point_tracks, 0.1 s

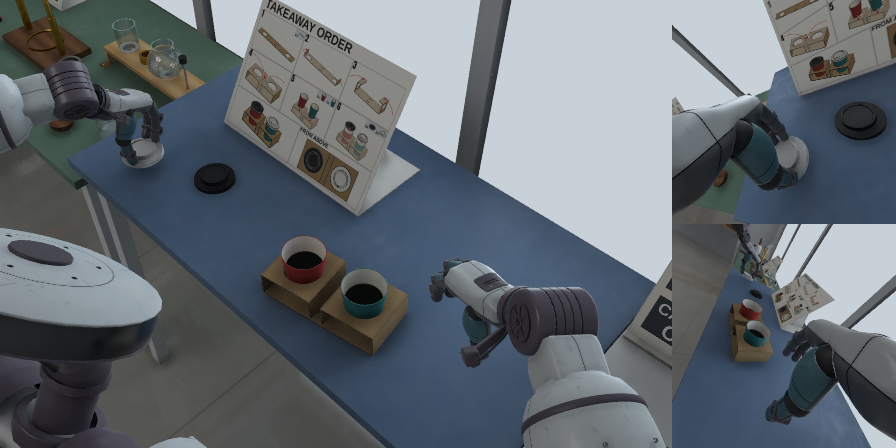R 185 151 1114, -6 55 83, -33 -80 50, 94, tips 21 1 153, 30 115 154, 6 115 155. L -402 -166 1530, 2 65 76, -37 71 -60, 53, tips 21 -18 153, 30 -91 154, 6 -93 155. Base. Camera 1067, 0 -68 -73
0: (474.3, 284.3, 1.014)
1: (473.4, 355.9, 1.085)
2: (441.9, 290.7, 1.143)
3: (0.021, 0.001, 0.153)
4: (0.030, 0.115, 0.154)
5: (0.006, 0.115, 0.155)
10: (128.3, 98.3, 1.439)
11: (132.2, 154.9, 1.508)
12: (150.8, 132.3, 1.552)
13: (0.021, -0.018, 0.153)
14: (0.030, -0.091, 0.154)
15: (0.006, -0.093, 0.155)
base: (0.000, 0.000, 0.000)

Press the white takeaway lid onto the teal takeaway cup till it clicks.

0: (474.3, 284.3, 1.015)
1: (473.4, 355.9, 1.086)
2: (441.9, 290.8, 1.143)
5: (0.006, 0.116, 0.155)
10: (125.9, 80.7, 1.404)
11: (132.0, 137.1, 1.477)
12: (147.3, 119.2, 1.512)
13: (0.022, -0.026, 0.153)
14: (0.030, -0.087, 0.154)
15: (0.006, -0.090, 0.154)
